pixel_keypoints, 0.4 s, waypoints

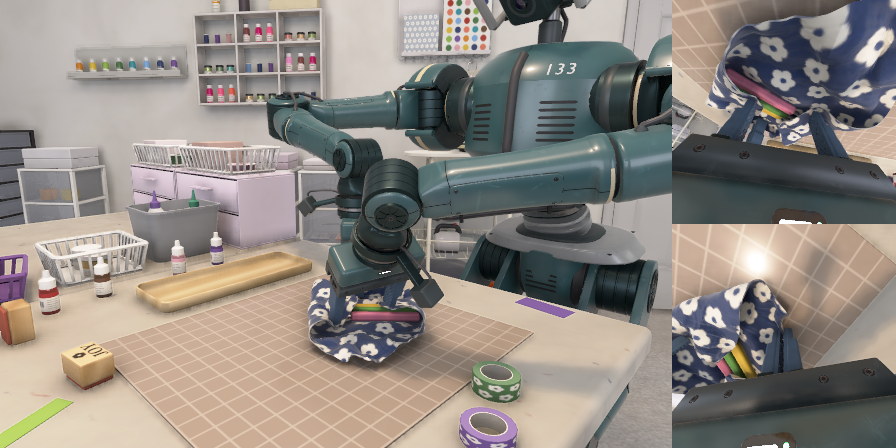R 35 104 732, 1 98 20, 8 -20 98, 2. L 38 115 625, -10 70 71, -93 19 -32, 72. Base. Camera 271, -1 -98 -21

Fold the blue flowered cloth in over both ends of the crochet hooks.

R521458499520574469521570478 L540537502496635500555610500 B500500500
